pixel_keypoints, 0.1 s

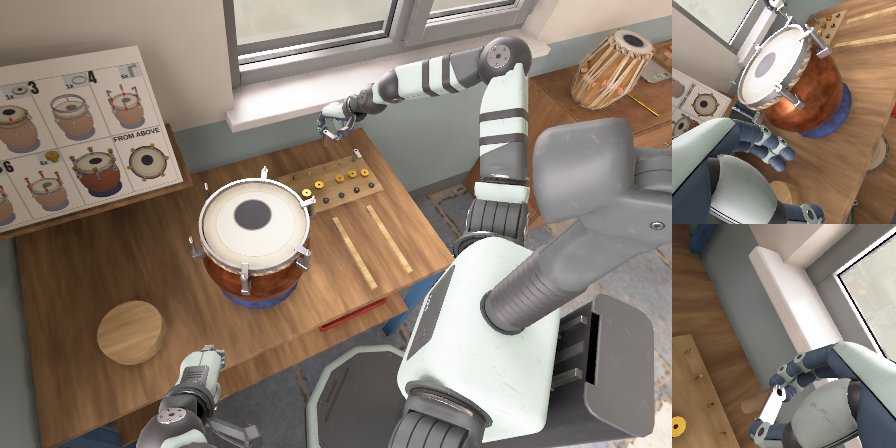R -16 -246 1087, -13 54 83, -74 -61 28, 30, tips 13 18 105, 20 61 106, 5 59 105, -8 35 47. L -193 253 634, -10 54 84, 9 84 -53, 43, tips 13 -12 105, 20 -67 105, 5 -67 105, -8 -34 55. Base. Camera 1012, 13 -54 -83

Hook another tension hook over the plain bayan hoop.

R490300436491362445479352439t501511498i498491498m500496499r500501499 L365707500378764502380706498t500500500i500500500m500499500r500500500 B500500500
